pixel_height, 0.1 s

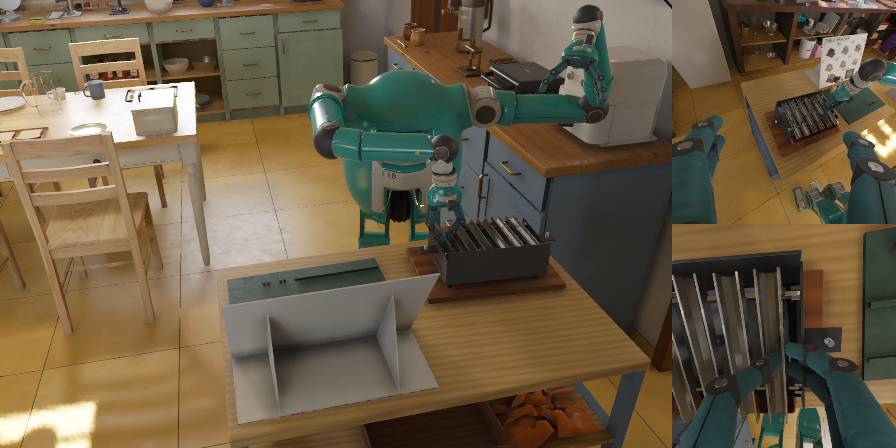R 259 815 1314, 6 99 -9, -99 5 -14, 2, tips 0 -10 145, 12 9 147, -12 9 147. L 599 511 1509, -31 65 -70, -95 -12 30, 126, tips 0 75 145, 12 -74 147, -12 -74 147. Base. Camera 940, -1 51 86, 100 3 0

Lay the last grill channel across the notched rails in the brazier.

R444235125500500500501t500500500i500500500m500502500 L571092430 B500500500
